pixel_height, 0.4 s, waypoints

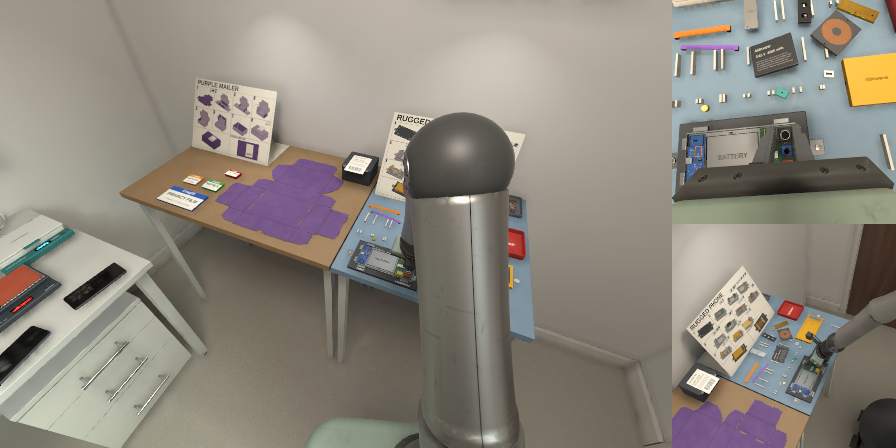R 222 658 517, 19 88 44, 91 1 -42, 22. Base. Camera 690, 0 70 71, 100 0 0

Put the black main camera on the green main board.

R412257040499500500501
